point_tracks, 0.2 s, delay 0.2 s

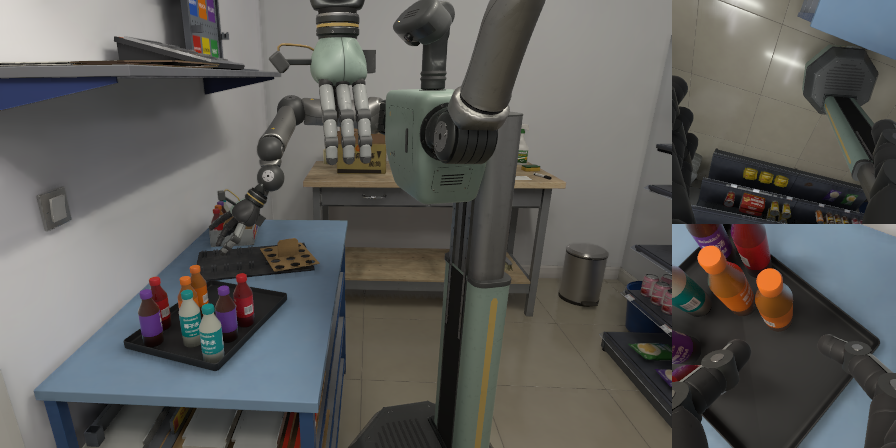R -319 60 1212, -58 81 0, -42 -30 86, 49, tips 0 -34 145, 23 102 129, 0 32 147, -23 103 129. L 4 -119 643, 1 95 32, -18 -31 93, 126, tips 0 76 145, 23 -74 147, 0 -74 147, -23 -74 147. Base. Camera 636, -1 -95 -32
0: (246.4, 209.5, 1.212)
1: (223.9, 248.4, 1.182)
2: (219.3, 240.1, 1.241)
3: (0.000, -0.034, 0.145)
4: (0.023, 0.102, 0.129)
5: (0.000, 0.032, 0.147)
6: (-0.023, 0.103, 0.129)
10: (336.9, 57.5, 0.605)
11: (329.5, 137.2, 0.711)
12: (347.7, 151.2, 0.575)
13: (0.000, 0.076, 0.145)
14: (0.023, -0.074, 0.147)
15: (0.000, -0.074, 0.147)
16: (-0.023, -0.074, 0.147)
base: (0.000, 0.000, 0.000)

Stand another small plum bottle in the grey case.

0: (246.4, 219.7, 1.127)
1: (228.2, 263.9, 1.085)
2: (216.3, 255.6, 1.136)
3: (0.000, -0.035, 0.145)
5: (0.000, 0.033, 0.147)
6: (-0.023, 0.102, 0.129)
10: (336.9, 57.5, 0.604)
11: (329.5, 137.3, 0.711)
12: (347.8, 151.4, 0.575)
